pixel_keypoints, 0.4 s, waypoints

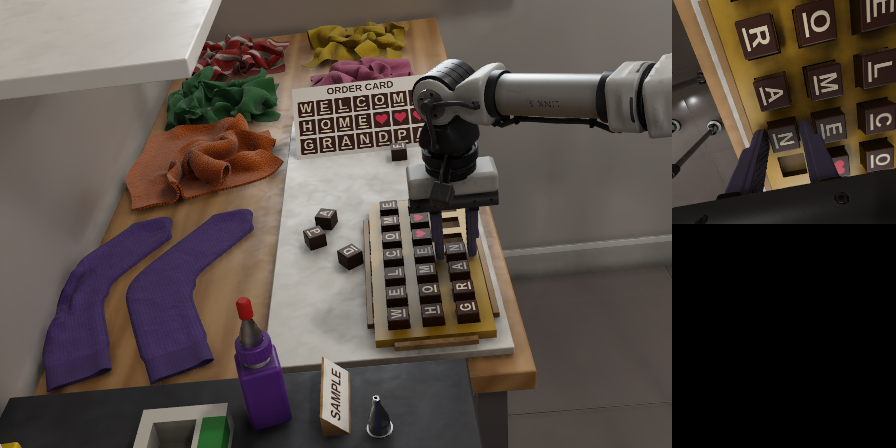R 160 31 1092, 13 83 54, -99 10 7, 31. Camera 671, -12 -83 -54

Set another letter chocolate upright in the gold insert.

R612397490636514491597518491
